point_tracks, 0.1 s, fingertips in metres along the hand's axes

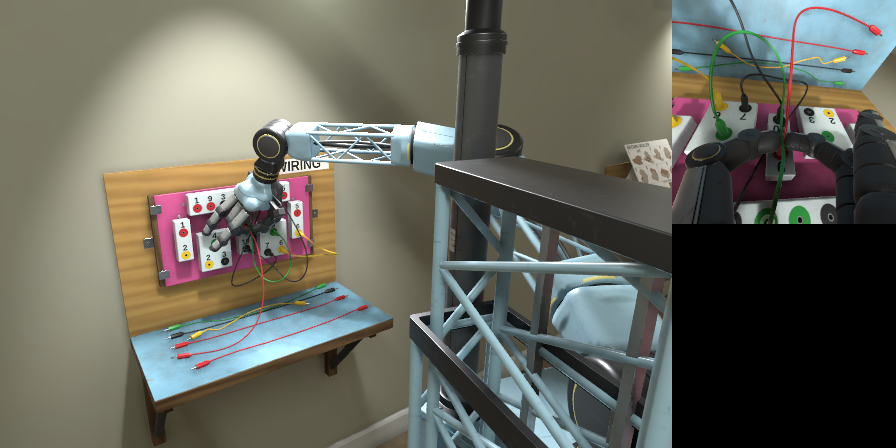R -228 23 1180, -33 77 55, -78 11 -62, 3, tips 0 -15 156, 30 104 173, 0 11 159, -30 100 174. Base. Camera 1342, -1 -96 -29
0: (258.3, 195.0, 1.115)
1: (251.4, 231.5, 1.187)
2: (243.5, 232.5, 1.173)
3 thumb: (0.000, -0.015, 0.156)
4 index: (0.030, 0.104, 0.173)
5 middle: (0.000, 0.011, 0.159)
6 ring: (-0.030, 0.100, 0.174)
base: (0.000, 0.000, 0.000)

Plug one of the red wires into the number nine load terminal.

0: (258.9, 195.3, 1.113)
1: (256.8, 231.3, 1.194)
2: (239.5, 233.6, 1.164)
3 thumb: (0.000, -0.029, 0.159)
4 index: (0.030, 0.126, 0.156)
5 middle: (0.000, 0.027, 0.160)
6 ring: (-0.030, 0.124, 0.158)
